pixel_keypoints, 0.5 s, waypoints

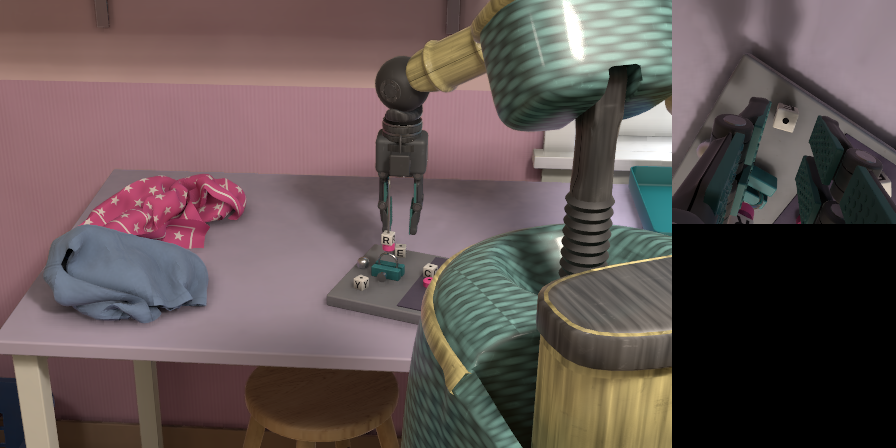R 107 -10 1850, 1 91 42, 99 5 -12, 30. Camera 870, -1 -90 -43

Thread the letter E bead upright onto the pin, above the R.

R564427511548524511578526511
